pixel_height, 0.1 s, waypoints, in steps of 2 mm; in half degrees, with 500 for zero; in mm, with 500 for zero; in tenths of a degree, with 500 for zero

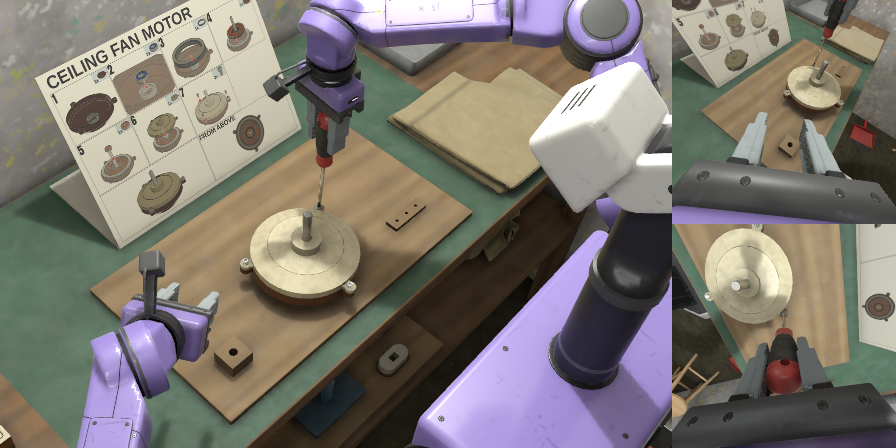R 53 884 938, 2 100 2, -67 0 75, 33. L -115 897 637, 19 56 81, 98 -1 -22, 42. Base. Camera 1924, 6 75 65, 100 -8 0

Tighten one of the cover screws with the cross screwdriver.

R326136519500604500467 L191299513501501500500 B500500500
